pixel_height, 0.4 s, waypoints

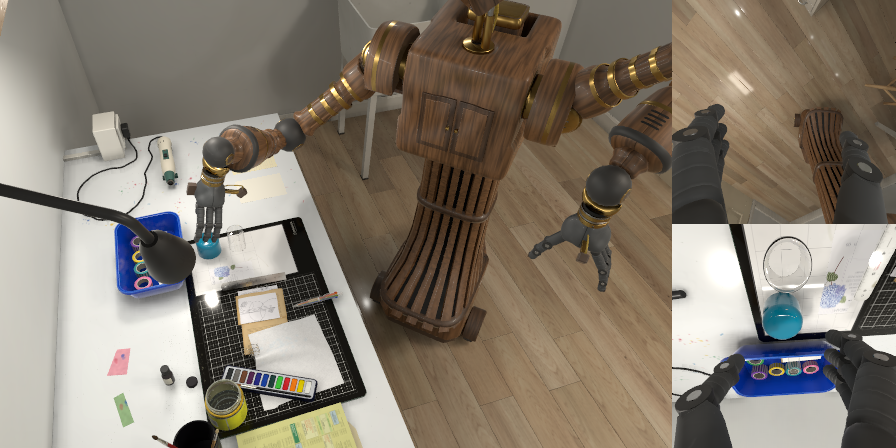R -356 1068 1015, -31 94 -13, 33 -2 -94, 93, tips 0 -56 145, 23 55 147, 0 55 146, -23 54 146. L 508 914 746, 0 100 0, -89 0 46, 126, tips 0 76 145, 23 -74 147, 0 -74 147, -23 -74 147. Camera 1186, 0 73 69, 100 0 0

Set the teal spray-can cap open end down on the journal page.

R204231083500500500501t500500500i500500500m500500500r500500500 L569264272500500500500
